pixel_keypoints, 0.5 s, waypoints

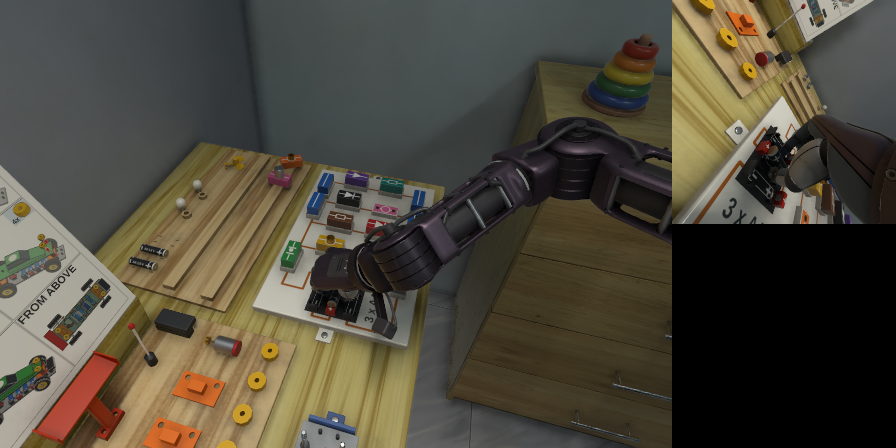R 0 111 652, 8 46 88, -96 -21 20, 8, tips 13 25 104, 13 54 105, 6 37 55, -8 36 49, -18 35 44. Base. Camera 568, 2 -72 -70

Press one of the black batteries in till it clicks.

R492548468508598472489591474t500501500i500498500m500499506r500498505l500498504 B500500500
